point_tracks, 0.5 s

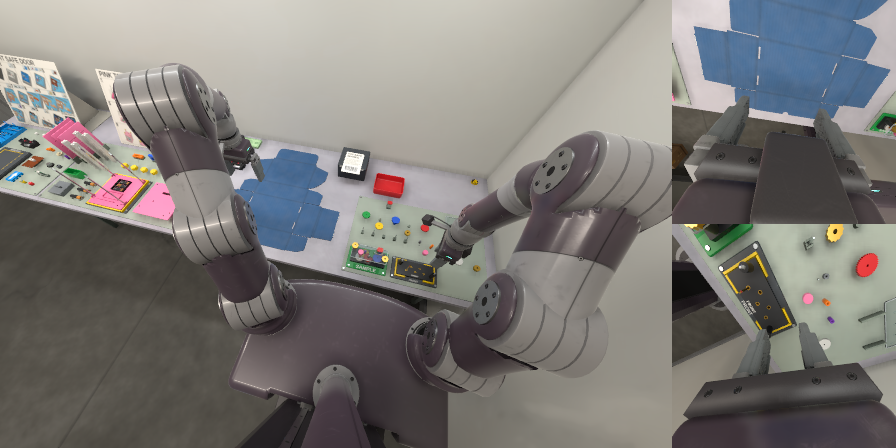R 316 104 695, -1 50 86, 49 -75 44, 42. L -288 -162 715, 0 50 87, 97 21 -12, 94. Base. Camera 753, 0 -50 -87
0: (455.1, 239.4, 0.591)
1: (433.8, 264.7, 0.681)
2: (439.6, 248.4, 0.708)
10: (229.2, 141.6, 0.611)
11: (261.3, 175.5, 0.708)
12: (228.4, 169.0, 0.722)
base: (0.000, 0.000, 0.000)

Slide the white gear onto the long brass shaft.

0: (479.7, 240.8, 0.654)
1: (457.5, 263.8, 0.744)
2: (462.0, 248.9, 0.772)
10: (229.4, 141.7, 0.610)
11: (261.4, 175.5, 0.708)
12: (228.5, 169.0, 0.722)
base: (0.000, 0.000, 0.001)
